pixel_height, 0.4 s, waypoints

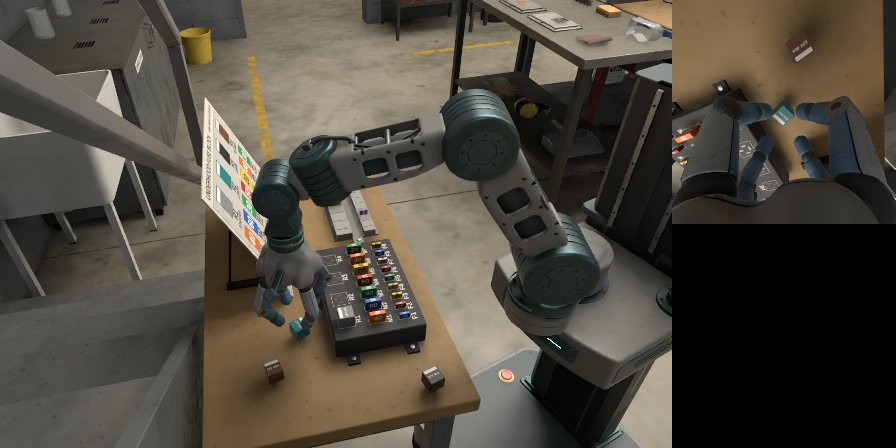R -104 667 605, 0 100 0, -57 0 82, 50, tips 0 -34 157, 34 0 157, 0 35 158, -34 0 157. Base. Camera 745, -3 62 79, 100 5 0

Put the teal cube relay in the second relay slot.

R297315059500501500489t500505500i495500500m500494500r504500500 B500500500
